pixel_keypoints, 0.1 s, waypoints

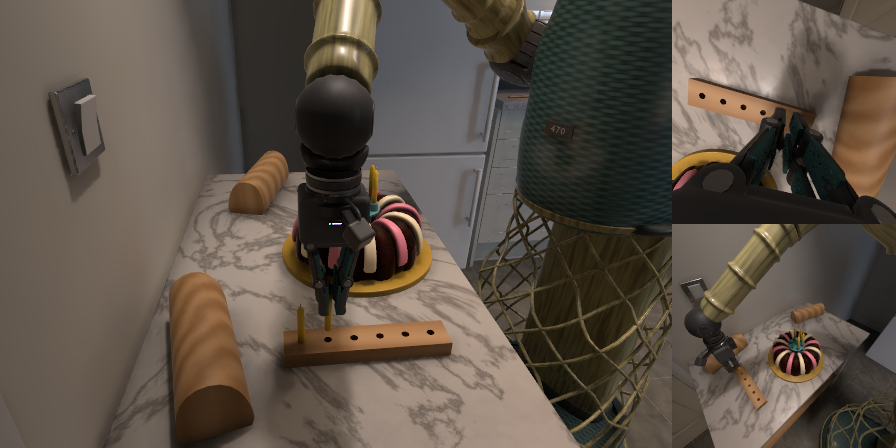R -7 91 576, -3 89 46, -99 3 -12, 9. Base. Camera 462, 2 -89 -46

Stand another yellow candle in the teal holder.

R498445487504572488486573489 B500500500
